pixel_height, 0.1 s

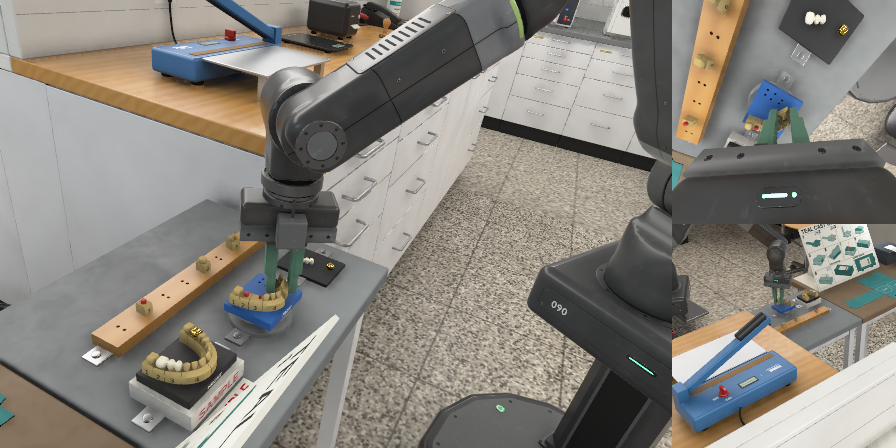R -17 372 496, 0 100 0, 98 0 18, 16. Camera 429, 7 49 87, 99 -14 0

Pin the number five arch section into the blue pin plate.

R281282054500500500484
